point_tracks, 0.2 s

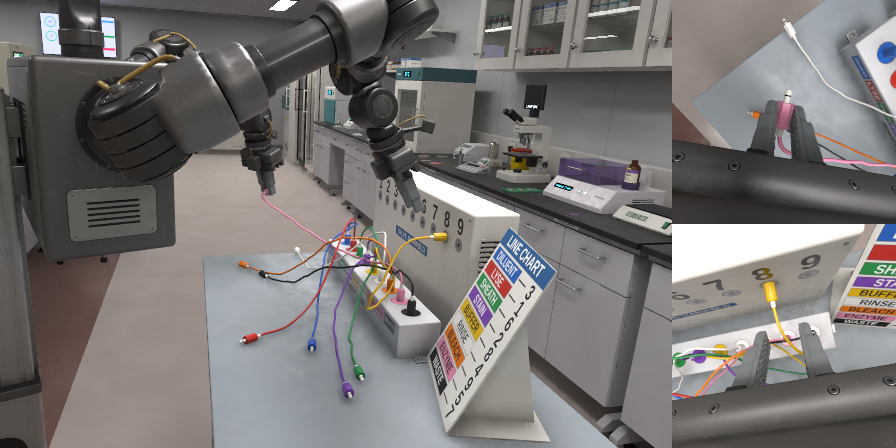R 156 -42 1078, 42 84 34, 25 25 -93, 32. L -188 -95 1492, 13 86 49, 83 17 -53, 15. Base. Camera 519, 5 -97 -25
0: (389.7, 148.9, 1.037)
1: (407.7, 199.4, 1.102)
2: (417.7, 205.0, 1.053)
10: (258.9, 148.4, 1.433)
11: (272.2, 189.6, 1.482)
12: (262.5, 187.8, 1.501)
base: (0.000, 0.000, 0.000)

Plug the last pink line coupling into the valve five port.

0: (389.9, 149.1, 1.037)
1: (407.8, 199.5, 1.102)
2: (417.9, 205.2, 1.053)
10: (265.4, 144.9, 1.440)
11: (277.4, 186.0, 1.489)
12: (272.5, 184.8, 1.502)
